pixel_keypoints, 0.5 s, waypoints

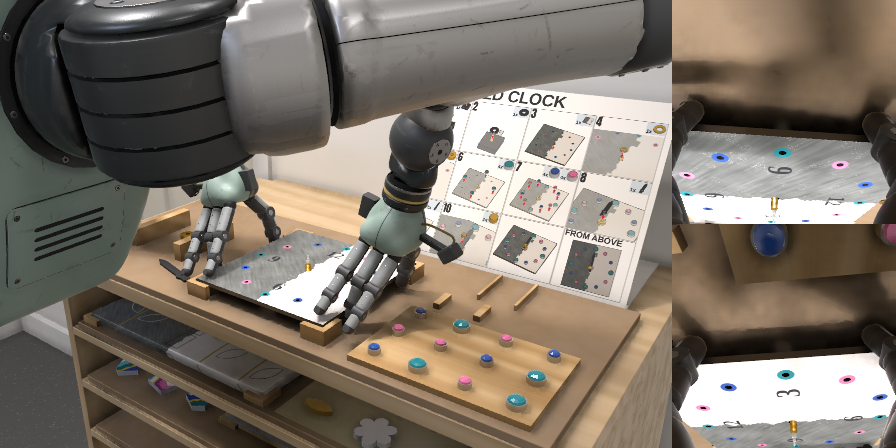R 58 96 937, -19 85 49, -61 29 -74, 108, tips 0 -64 145, 23 101 131, 0 61 147, -23 102 130. L -139 46 1075, 22 95 21, 59 -30 75, 110, tips 0 65 145, 23 -103 129, 0 -63 147, -23 -101 131. Base. Camera 465, -1 -93 -36

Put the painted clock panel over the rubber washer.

R568494494572579497518633493t500500500i500503498m500502500r500501500 L389431506436520506378562503t500501500i500500500m500499499r500497497 B500500500
